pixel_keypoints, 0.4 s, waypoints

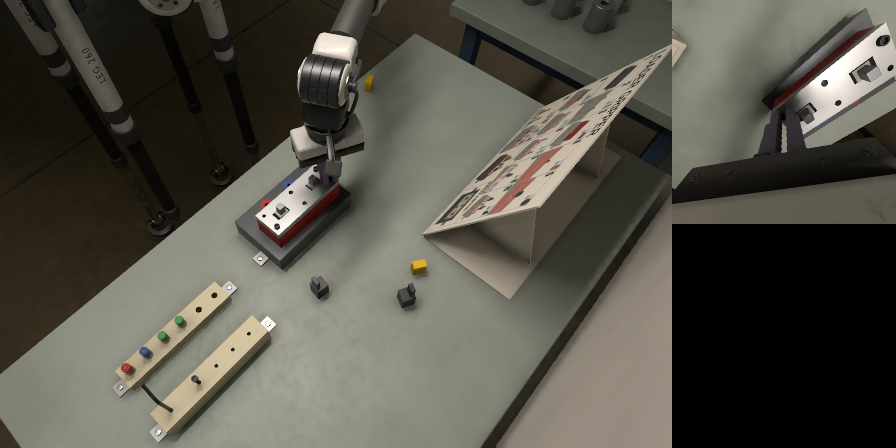R -12 -87 884, 2 50 86, -94 30 -16, 8. Base. Camera 823, -2 -50 -87

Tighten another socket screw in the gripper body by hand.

R489358499498425497486425502 B500500500
